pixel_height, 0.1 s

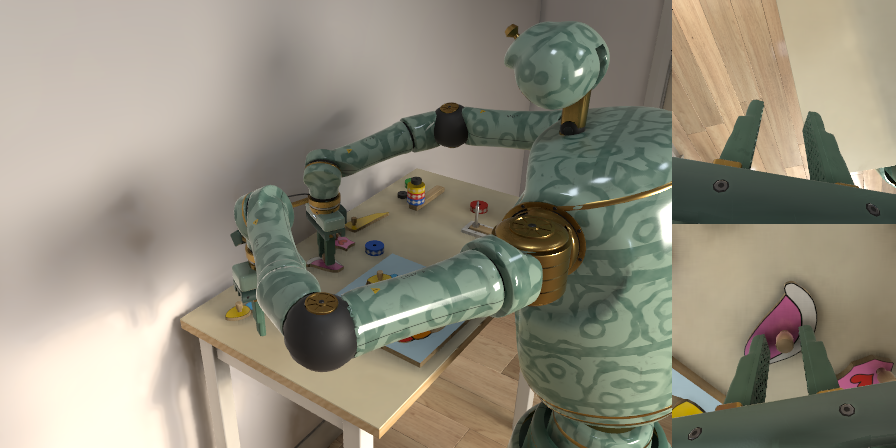R -43 801 1283, 0 100 0, -40 0 92, 27. L -123 702 913, 0 100 -1, 91 0 42, 36. Base. Camera 826, -1 49 87, 100 3 0

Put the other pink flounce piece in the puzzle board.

R326256023500500500500 L273322125 B500500500
